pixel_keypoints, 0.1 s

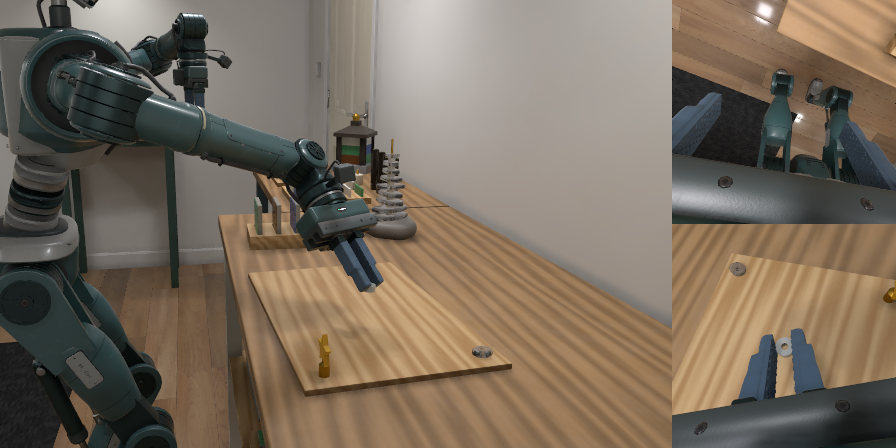R 46 80 892, 47 82 -32, -72 15 -68, 15. L -339 -255 1503, -2 97 25, 40 24 -89, 110. Base. Camera 387, 2 -97 -25

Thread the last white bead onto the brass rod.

R499453538545546544539550554 L357264500 B500500500
